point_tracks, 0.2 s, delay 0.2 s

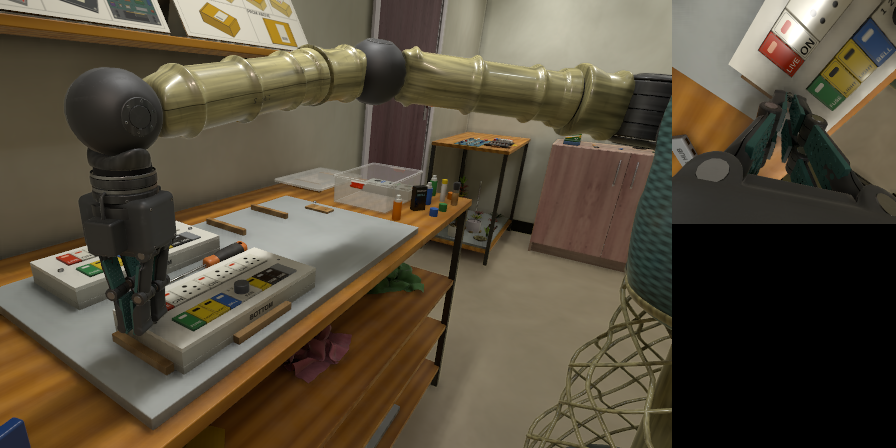R -234 105 484, -5 94 34, 98 11 -16, 7. Base. Camera 1138, 5 -94 -34
0: (128.9, 215.7, 0.443)
1: (131.3, 308.1, 0.486)
2: (151.4, 311.3, 0.482)
base: (0.000, 0.000, 0.000)

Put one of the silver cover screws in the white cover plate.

0: (129.2, 221.1, 0.445)
1: (134.2, 313.0, 0.488)
2: (149.1, 315.4, 0.485)
